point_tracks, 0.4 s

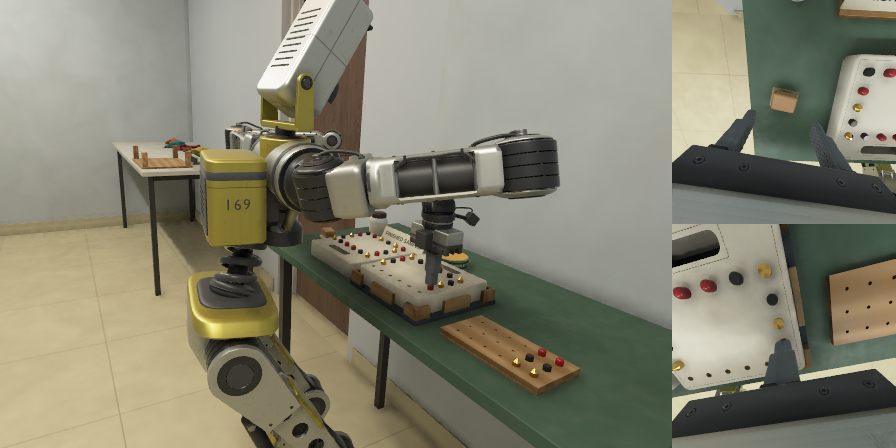R 209 120 957, -4 96 27, 52 25 -82, 0. L -22 -65 1437, -5 96 27, 35 27 -90, 76. Base. Camera 429, 5 -96 -27
0: (436.1, 225.3, 0.925)
1: (427.3, 276.5, 0.965)
2: (433.7, 279.7, 0.949)
10: (330.0, 166.8, 1.405)
11: (333.5, 206.7, 1.394)
12: (323.7, 200.1, 1.480)
base: (0.000, 0.000, 0.000)

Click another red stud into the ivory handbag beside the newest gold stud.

0: (442.4, 219.4, 0.910)
1: (429.0, 269.9, 0.959)
2: (443.2, 276.8, 0.924)
10: (330.6, 166.8, 1.406)
11: (334.0, 206.6, 1.395)
12: (324.2, 200.0, 1.481)
